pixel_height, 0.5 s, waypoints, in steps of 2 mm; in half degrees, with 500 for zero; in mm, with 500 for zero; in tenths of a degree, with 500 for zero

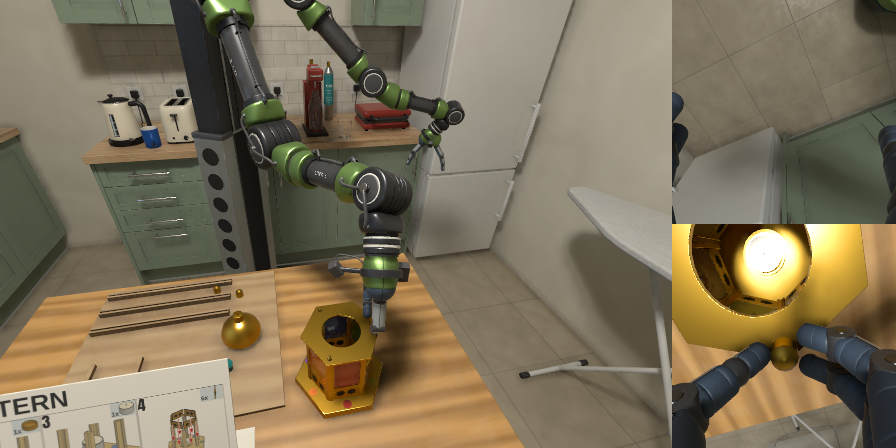R 75 462 395, -1 100 2, 3 -2 100, 18, tips 0 -18 146, 12 17 146, -12 17 146. L 395 531 1306, 0 100 0, -95 0 31, 126, tips 0 75 145, 12 -74 147, -12 -74 147. Base. Camera 1484, 1 54 84, 100 -1 0

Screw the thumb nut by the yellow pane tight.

R373319511498494500491t500504499i500494500m500495500 L425163477500500500500 B500500500
